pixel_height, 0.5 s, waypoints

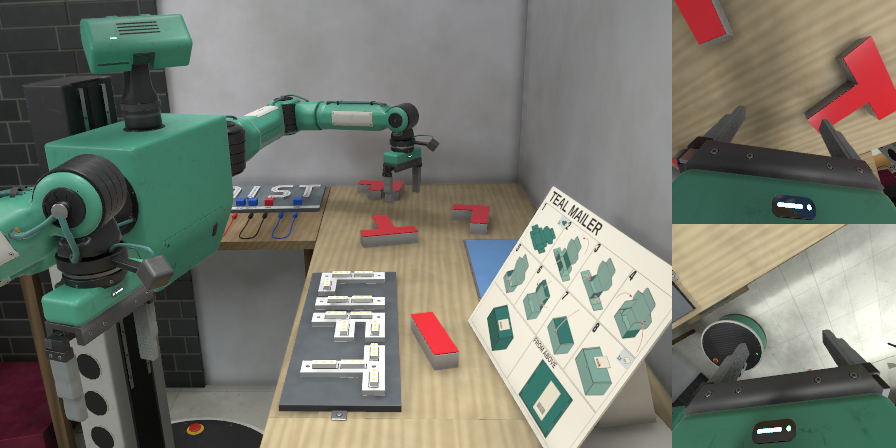R -260 384 604, 0 100 0, -36 0 -93, 110. L 162 521 1684, 0 100 0, -69 0 -72, 110. Base. Camera 606, -1 34 94, 100 4 0

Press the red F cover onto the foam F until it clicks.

R114375223 L386174085501459500500 B500500500
